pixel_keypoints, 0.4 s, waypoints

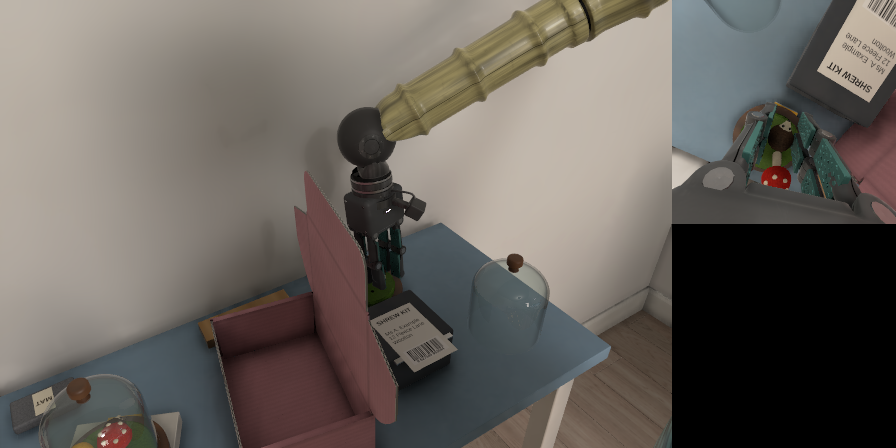R 75 75 888, 13 87 47, -74 40 -54, 31. Base. Camera 654, -5 -83 -56

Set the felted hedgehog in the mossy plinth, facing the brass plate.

R532482524548566521530584524 B500500500
